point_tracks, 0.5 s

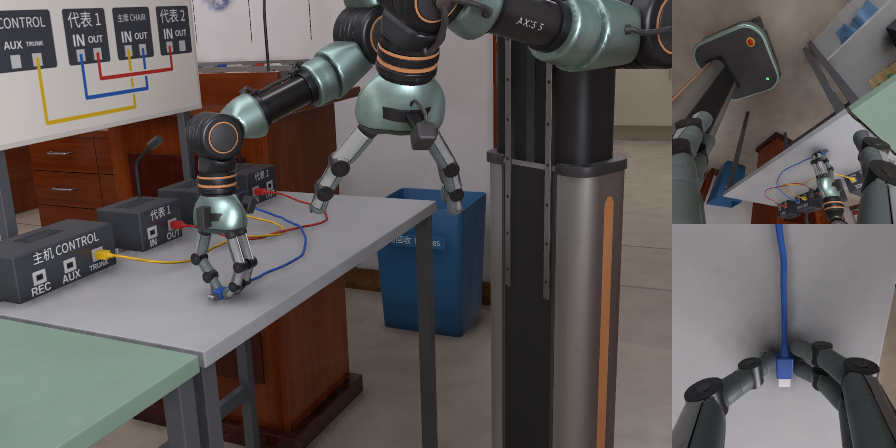R -175 96 1214, 3 97 22, 86 9 -50, 14, tips 0 -16 145, 12 14 146, -12 16 147. L 56 -27 842, -8 81 57, -98 4 -19, 126, tips 0 75 145, 12 -74 147, -12 -74 147. Base. Camera 1194, -6 -96 -26
0: (218.1, 209.4, 1.188)
1: (214.6, 283.2, 1.223)
2: (231.8, 285.9, 1.206)
3: (0.000, -0.016, 0.145)
4: (0.012, 0.014, 0.146)
5: (-0.012, 0.016, 0.147)
10: (400.7, 97.2, 0.773)
11: (320.1, 199.9, 0.828)
12: (450.8, 195.7, 0.856)
13: (0.000, 0.075, 0.145)
14: (0.012, -0.074, 0.147)
15: (-0.012, -0.074, 0.147)
base: (0.000, 0.000, 0.000)

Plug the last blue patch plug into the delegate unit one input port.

0: (218.3, 210.2, 1.189)
1: (215.2, 284.0, 1.224)
2: (231.6, 286.6, 1.208)
3: (0.000, -0.017, 0.145)
4: (0.012, 0.008, 0.146)
5: (-0.012, 0.016, 0.146)
10: (400.4, 97.2, 0.773)
11: (319.7, 199.9, 0.828)
12: (450.5, 195.8, 0.856)
